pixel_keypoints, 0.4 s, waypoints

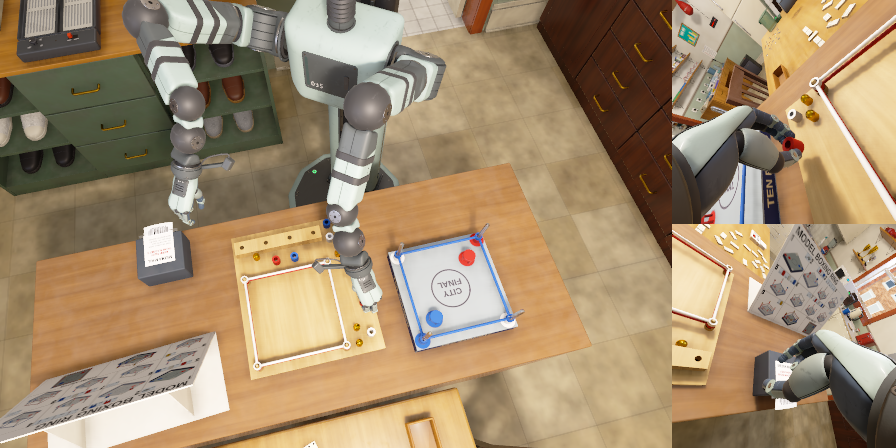R -332 -25 1046, 2 41 91, -38 85 -37, 18, tips 13 18 104, 13 61 105, 5 36 62, -8 34 56. L 68 190 1089, 1 40 92, -49 -80 35, 14, tips 13 -27 104, 19 -53 105, 6 -54 105, -8 -34 49. Base. Camera 1137, -1 -40 -92

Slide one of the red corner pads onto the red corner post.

R343447500365471501356495499t500500500i500500500m500500500r500500500 L571594456562609459565620463t501491497i500504499m500505498r500499499 B500500500
